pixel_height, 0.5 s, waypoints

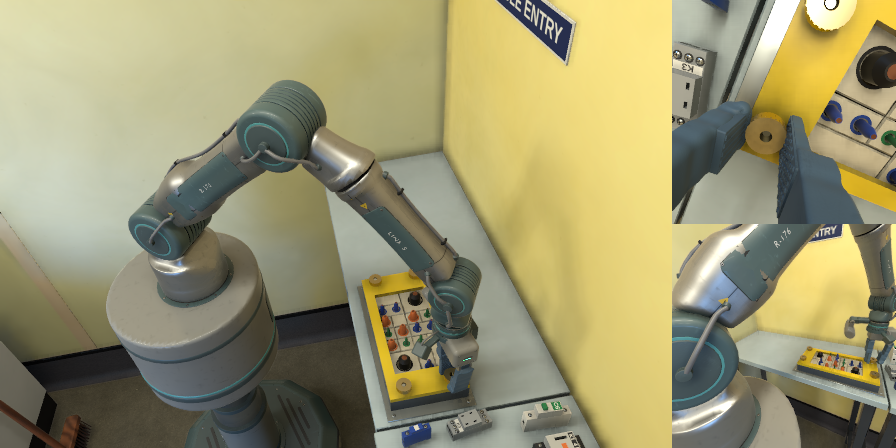R 122 912 561, 0 100 0, -29 0 96, 27. Base. Camera 973, -7 67 74, 99 11 0

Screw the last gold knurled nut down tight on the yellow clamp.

R455371061499633500473 B500500500
